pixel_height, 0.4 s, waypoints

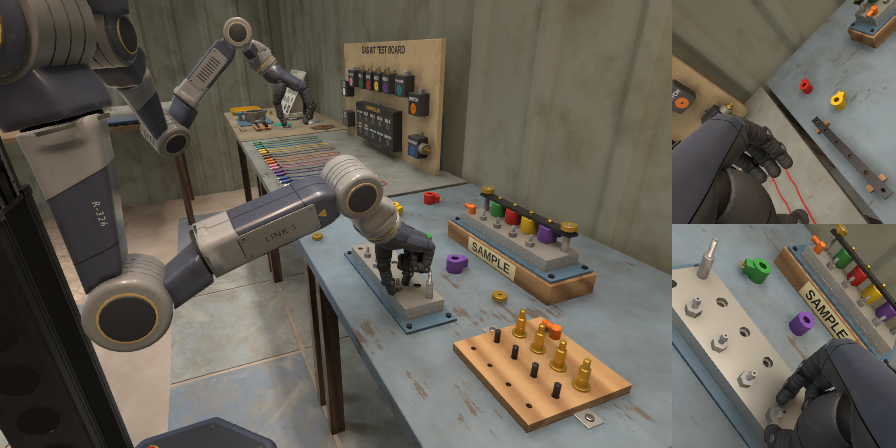R 87 379 589, 0 100 0, 76 0 65, 11, tips 14 29 124, 15 64 125, 7 46 66, -10 41 58, -21 39 53. L -116 174 1055, 0 100 0, -99 0 -15, 39, tips 15 -20 124, 21 -75 125, 4 -74 125, -12 -75 122, -27 -77 109. Base. Camera 425, -2 41 91, 100 5 0

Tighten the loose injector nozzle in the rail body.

R397282044500399500499t501500500i500500500m500499505r500500505l500500503 L294119251t500500500i500500500m500500500l500500500 B500500500
